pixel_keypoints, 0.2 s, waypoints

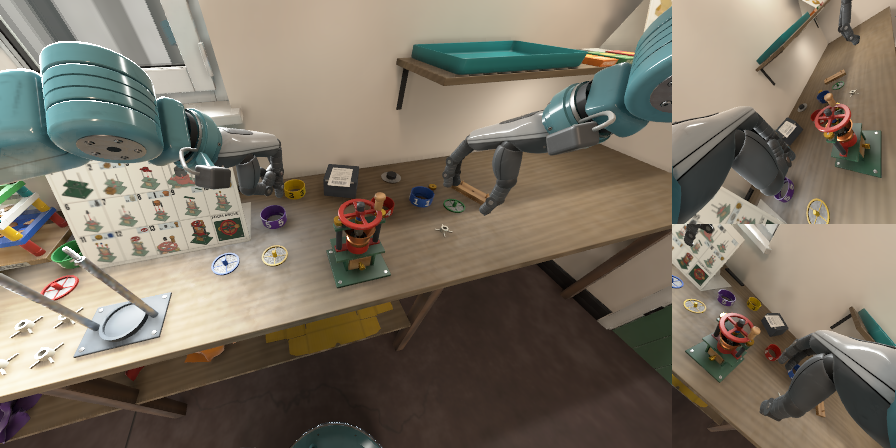R 218 -52 366, 0 70 71, -32 -67 66, 60, tips 15 9 125, 24 85 125, 7 84 126. L -102 -56 386, 14 58 80, -43 76 -48, 0, tips 21 -44 80, 18 -47 124, 6 -44 74. Base. Head 0 45. Camera 524, 0 -71 -71

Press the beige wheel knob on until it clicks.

R704334432677482438633434456t500500500i500500500m500500500 L408353501436458497445442504t500500500i500500500m500500500 B500500500
